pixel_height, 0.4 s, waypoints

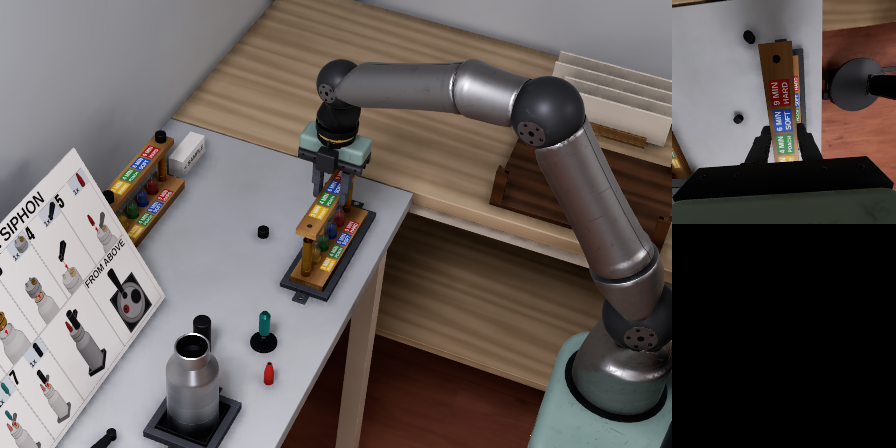R 84 1224 1447, 0 100 0, 93 0 -38, 36. Camera 1354, 5 67 74, 100 -8 0

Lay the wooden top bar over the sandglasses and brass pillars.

R330196121500500500490
